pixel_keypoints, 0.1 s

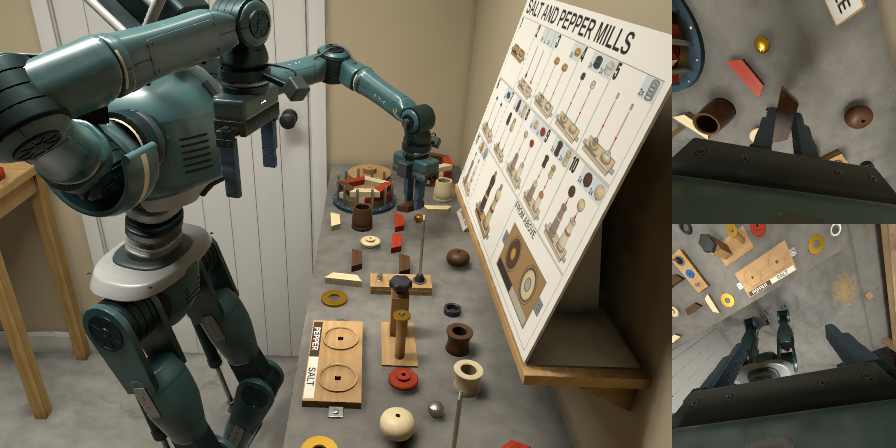R -121 -74 796, 0 89 46, -31 43 -85, 110. L 190 -53 1337, 1 89 45, 59 36 -72, 23. Base. Camera 662, 0 -89 -45

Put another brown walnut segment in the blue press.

R410300500 L569384543569453547567448536 B500500500
